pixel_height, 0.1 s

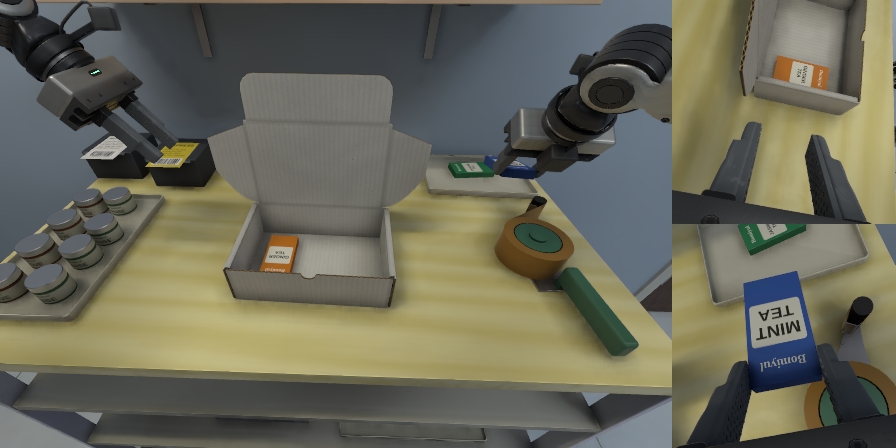R 301 254 429, 8 84 54, 99 0 -15, 51. L -260 204 408, 61 79 -6, -8 -1 -100, 36. Base. Head 0 41. Camera 410, 0 66 75, 100 0 0

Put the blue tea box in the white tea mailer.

R512185156484496502499 L159145206 B500500500
